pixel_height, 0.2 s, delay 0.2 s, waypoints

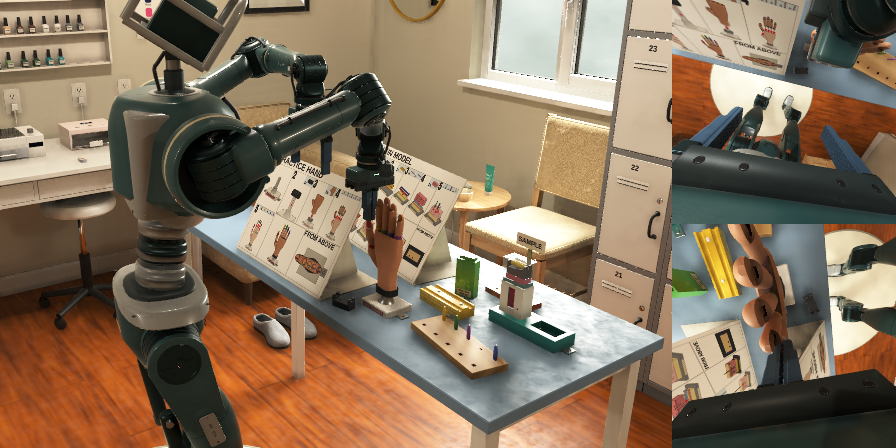R 84 590 1669, 0 100 0, -82 0 -57, 2. L -55 450 1621, 0 100 0, 59 0 -81, 110. Base. Camera 806, 0 35 94, 100 -1 0

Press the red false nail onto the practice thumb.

R368220201499500500498 L309162356500500500500 B500500500
